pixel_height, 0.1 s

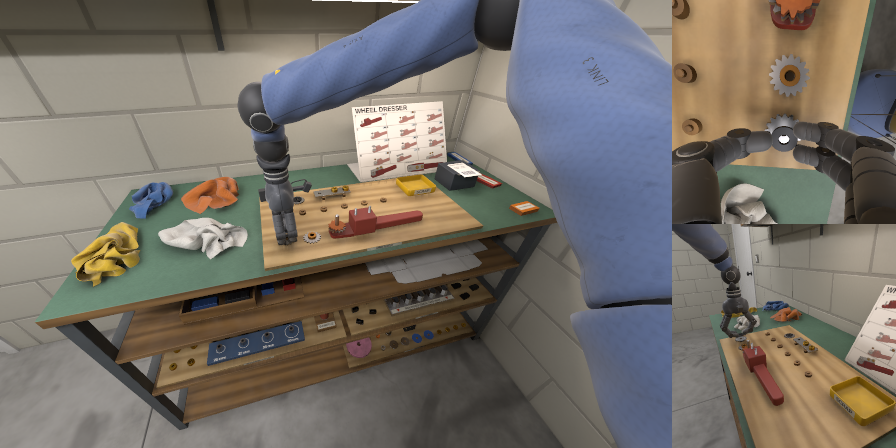R -145 468 570, 0 100 1, 28 1 -96, 23, tips 0 -25 159, 15 20 160, -15 22 160. Camera 511, 0 60 80, 100 0 0

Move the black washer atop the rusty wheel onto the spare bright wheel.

R286234038500500500485t500505498i500498499m500495498
